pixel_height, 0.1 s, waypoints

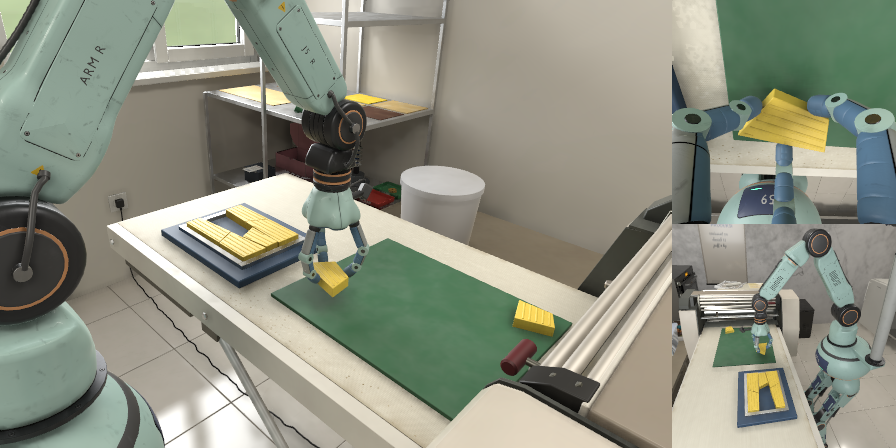R 4 433 719, 0 100 -1, 34 0 -94, 49, tips 0 -31 147, 28 16 147, -30 17 147. Base. Camera 495, 2 44 90, 100 -4 0

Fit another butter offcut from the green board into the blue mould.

R320257069500502500485t500505499i495497499m507495498 B499500500
